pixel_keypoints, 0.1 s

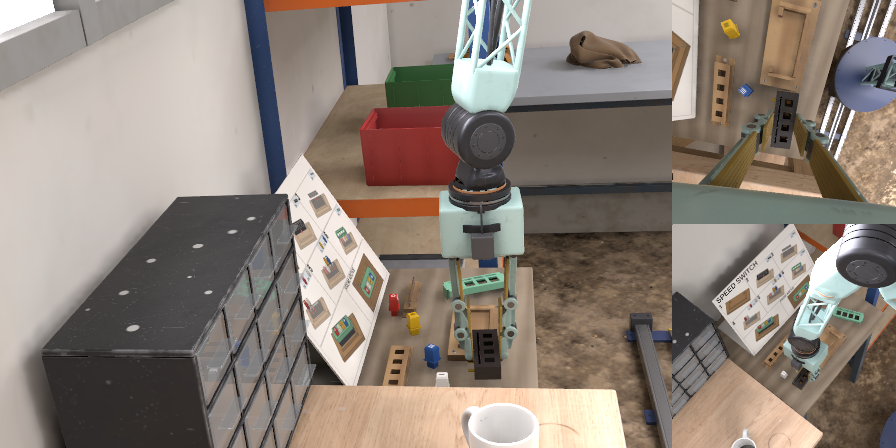R 233 182 1374, 10 92 39, 99 -5 -14, 39. Camera 804, -10 -91 -39

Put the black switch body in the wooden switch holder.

R640543542629642540658641541
